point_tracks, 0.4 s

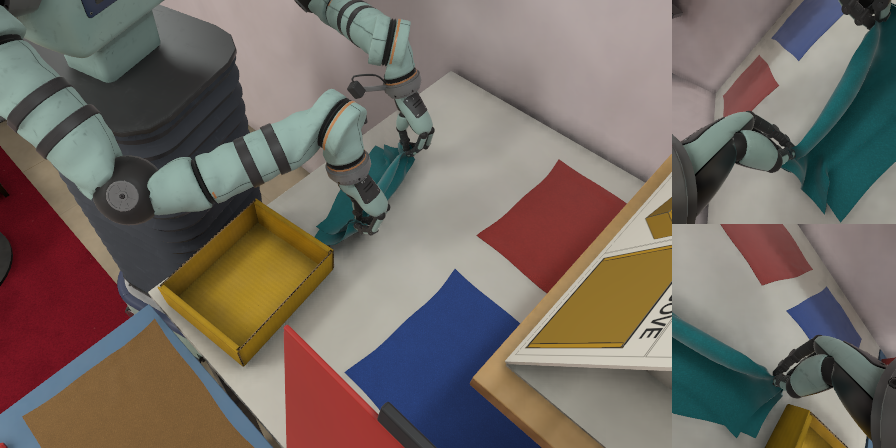R 39 -10 880, -23 41 88, 74 66 -11, 0, tips 12 38 103, 17 47 105, 1 45 104. L 132 -143 992, -12 49 86, -77 -60 23, 0, tips 15 -41 102, 18 -49 105, 3 -41 102. Base. Camera 780, -1 -58 -81
0: (380.7, 182.3, 0.774)
1: (354.2, 212.9, 0.881)
2: (363.3, 220.9, 0.879)
3: (0.012, 0.038, 0.103)
4: (0.017, 0.047, 0.105)
5: (0.001, 0.045, 0.104)
10: (422.7, 101.8, 0.889)
11: (401.6, 143.1, 0.995)
12: (410.1, 149.1, 0.990)
13: (0.015, -0.041, 0.102)
14: (0.018, -0.049, 0.105)
15: (0.003, -0.041, 0.102)
base: (0.000, 0.000, 0.000)

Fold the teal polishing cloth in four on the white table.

0: (390.0, 194.3, 0.785)
1: (360.6, 222.3, 0.891)
2: (369.9, 229.9, 0.890)
3: (0.018, 0.069, 0.081)
4: (0.016, 0.023, 0.091)
5: (0.004, 0.035, 0.098)
10: (427.3, 112.2, 0.897)
11: (403.9, 151.7, 1.003)
12: (412.7, 157.5, 0.999)
13: (0.018, -0.070, 0.082)
14: (0.016, -0.022, 0.090)
15: (0.004, -0.035, 0.099)
